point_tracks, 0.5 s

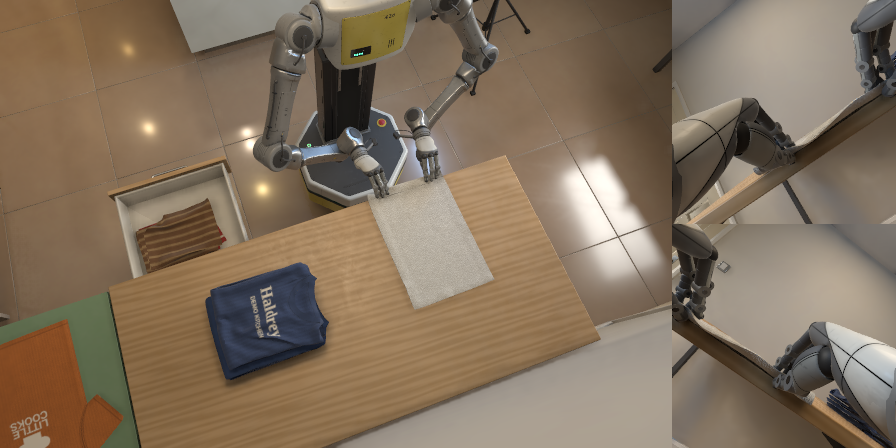R 170 -116 1785, 36 89 29, 27 19 -94, 3, tips 17 39 136, 27 57 136, 7 59 138, -11 54 133. L 337 -171 1805, 19 95 26, -11 -25 96, 2, tips 17 -40 136, 26 -57 137, 6 -59 137, -12 -54 132. Base. Camera 2459, 0 -33 -94
0: (370.7, 160.2, 1.751)
1: (380.9, 190.4, 1.796)
2: (383.2, 191.3, 1.774)
3: (0.017, 0.039, 0.136)
4: (0.027, 0.057, 0.136)
5: (0.007, 0.059, 0.138)
6: (-0.011, 0.054, 0.133)
10: (422.3, 143.9, 1.773)
11: (426.1, 175.8, 1.816)
12: (427.9, 176.8, 1.795)
13: (0.017, -0.040, 0.136)
14: (0.026, -0.057, 0.137)
15: (0.006, -0.059, 0.137)
16: (-0.012, -0.054, 0.132)
base: (0.000, 0.000, 0.000)

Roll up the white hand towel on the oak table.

0: (372.7, 161.5, 1.727)
1: (381.2, 190.1, 1.790)
2: (383.4, 191.8, 1.773)
3: (0.020, 0.067, 0.126)
4: (0.022, 0.042, 0.130)
5: (0.006, 0.047, 0.132)
6: (-0.011, 0.052, 0.132)
10: (424.8, 144.8, 1.750)
11: (426.4, 175.3, 1.811)
12: (428.2, 177.1, 1.793)
13: (0.018, -0.051, 0.132)
14: (0.024, -0.048, 0.134)
15: (0.007, -0.053, 0.135)
16: (-0.012, -0.052, 0.131)
